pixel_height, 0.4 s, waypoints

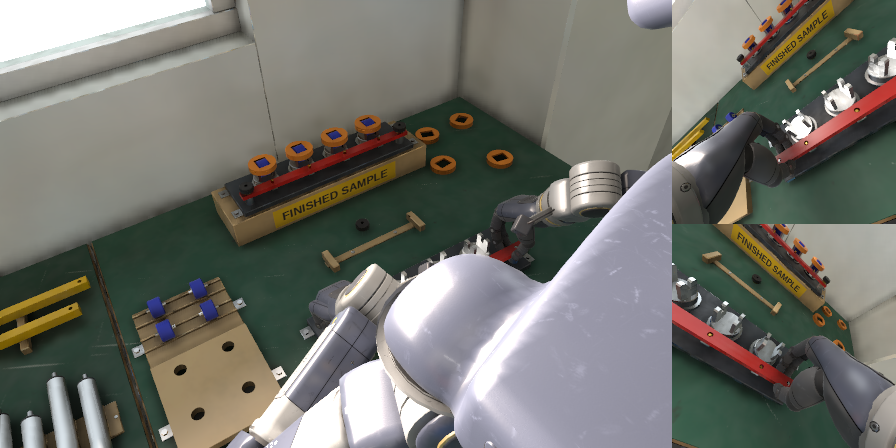R 255 710 677, 0 100 0, -49 0 87, 15, tips 15 33 123, 23 62 125, 6 62 124, -10 42 56, -22 42 50. L -35 709 513, -1 100 0, 49 0 -87, 14, tips 15 -31 124, 23 -61 125, 7 -61 124, -10 -43 56, -22 -42 51. Base. Camera 760, -6 68 73, 100 8 0

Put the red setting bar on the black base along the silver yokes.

R508251042500500500486t502520493i499488496m500489495r500500500l501499500 L350334043500500500486t502478492i498511496m499511495r500500500l500500500 B500500500
